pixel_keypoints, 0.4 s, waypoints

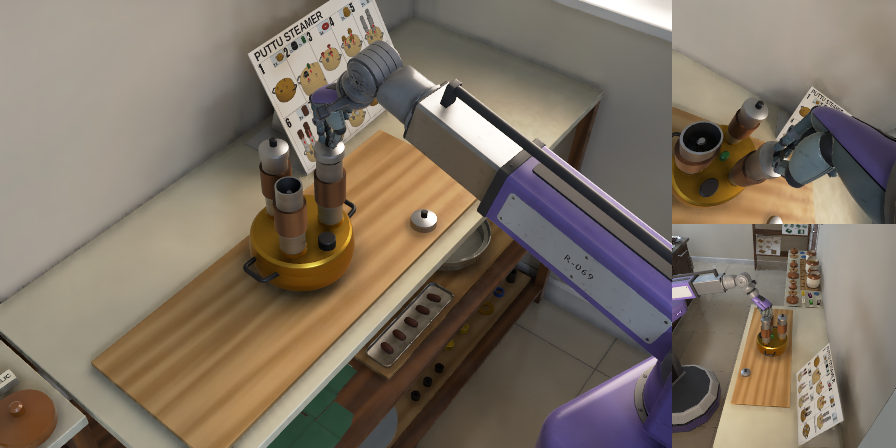R -12 -151 1339, 2 70 72, -55 -59 59, 6, tips 15 37 121, 23 57 122, 7 58 123, -8 29 64, -17 31 56. Base. Camera 1148, -1 -70 -71

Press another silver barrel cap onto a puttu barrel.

R489295506495383507489374505t500511496i499496499m499492497r500500499l501500501 B500500500
